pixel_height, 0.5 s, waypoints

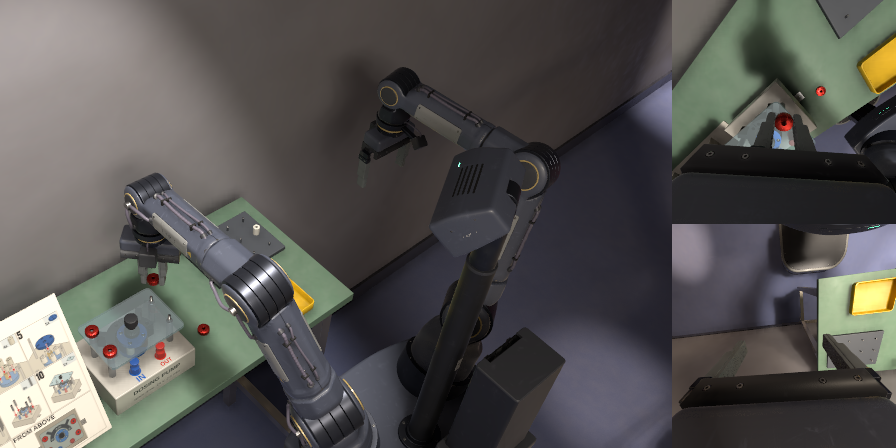R 253 1223 1398, 0 100 0, -74 0 -67, 110. L -202 1302 1106, 1 100 0, 100 -1 -4, 24. Base. Camera 1479, 9 71 70, 99 -12 0

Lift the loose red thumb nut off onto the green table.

R381169256 L168255152501619501476 B500500500
